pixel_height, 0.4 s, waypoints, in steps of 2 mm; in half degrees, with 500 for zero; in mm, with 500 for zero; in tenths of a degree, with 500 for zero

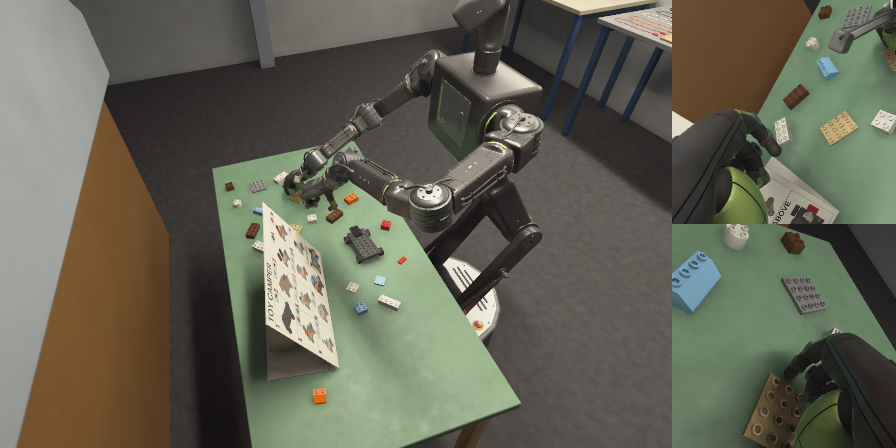R -209 1020 1224, -1 100 0, -85 0 52, 47, tips 13 4 123, 15 89 124, 6 43 74, -10 40 66, -21 39 59. L -95 833 940, 0 100 1, 94 0 -33, 40, tips 15 -9 115, 15 -85 117, 7 -44 74, -10 -40 66, -21 -39 60. Base. Camera 1773, -3 69 72, 100 5 0

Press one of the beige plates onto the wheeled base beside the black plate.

R296197372501500500493t502505493i500495491m500500500r500500500l500500500 L318207470500500500501t500500500i500500500m500500499r500500500l499500499 B500500500
